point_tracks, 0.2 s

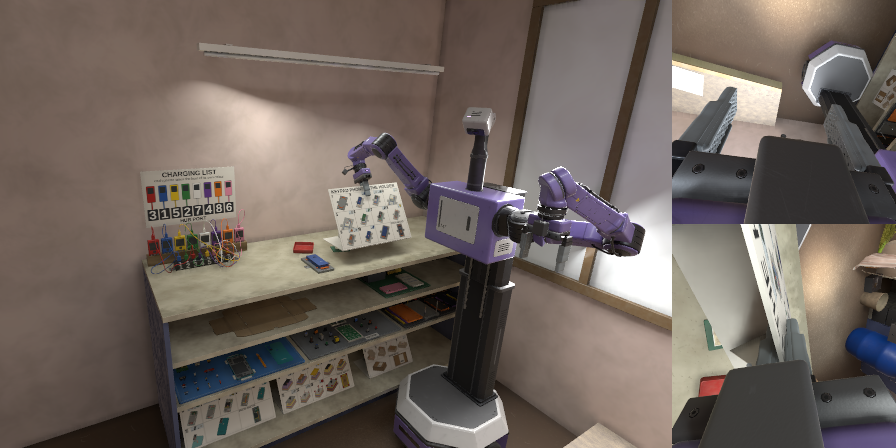R 155 -149 2005, 24 96 -16, 47 -25 -85, 7. L 562 98 1095, -4 95 30, -52 -28 81, 94. Base. Camera 753, 4 -95 -30
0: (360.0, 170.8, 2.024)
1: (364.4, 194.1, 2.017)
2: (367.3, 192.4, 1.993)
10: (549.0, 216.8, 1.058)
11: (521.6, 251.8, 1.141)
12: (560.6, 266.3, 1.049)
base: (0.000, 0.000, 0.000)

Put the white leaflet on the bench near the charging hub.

0: (359.9, 170.7, 2.023)
1: (364.8, 193.8, 2.013)
2: (366.9, 192.5, 1.996)
10: (549.0, 217.0, 1.058)
11: (521.6, 252.0, 1.140)
12: (560.7, 266.6, 1.048)
base: (0.059, 0.000, 0.002)
